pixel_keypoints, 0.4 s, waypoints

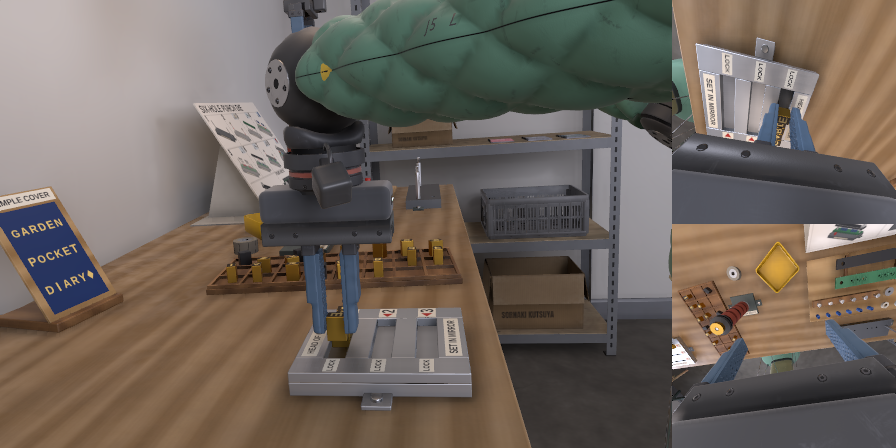R -57 -310 1061, 8 98 20, 10 -21 97, 110. L 0 85 519, 7 98 20, -99 3 16, 17. Camera 234, -7 -98 -20

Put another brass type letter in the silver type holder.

R463150500463246500474254500 L491459507490652504512651510
